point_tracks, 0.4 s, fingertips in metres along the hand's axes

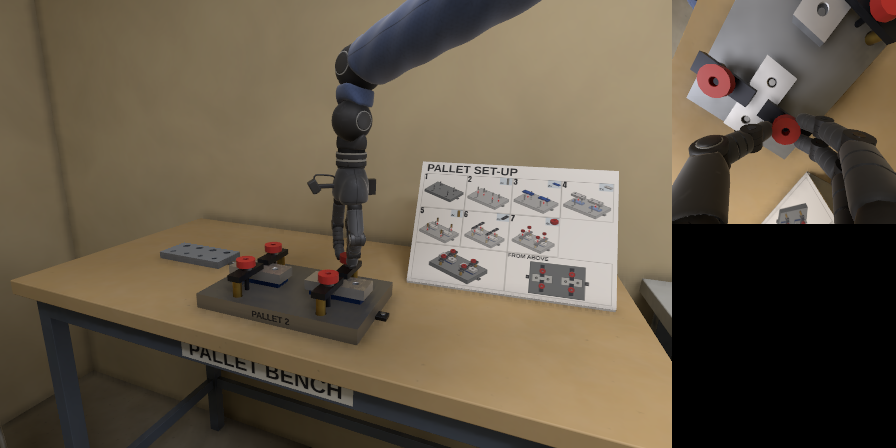R 28 60 839, -1 97 26, -18 -25 95, 27, tips 0 -25 176, 15 25 178, -15 24 178. Base. Camera 1239, 1 -97 -26
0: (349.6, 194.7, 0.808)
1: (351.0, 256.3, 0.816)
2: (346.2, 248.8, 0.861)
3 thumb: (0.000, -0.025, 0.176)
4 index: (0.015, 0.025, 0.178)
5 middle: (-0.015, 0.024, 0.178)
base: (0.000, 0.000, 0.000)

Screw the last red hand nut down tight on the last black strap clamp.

0: (348.3, 194.5, 0.808)
1: (342.6, 254.4, 0.826)
2: (351.1, 250.2, 0.852)
3 thumb: (0.000, -0.013, 0.172)
4 index: (0.015, 0.016, 0.176)
5 middle: (-0.015, 0.016, 0.176)
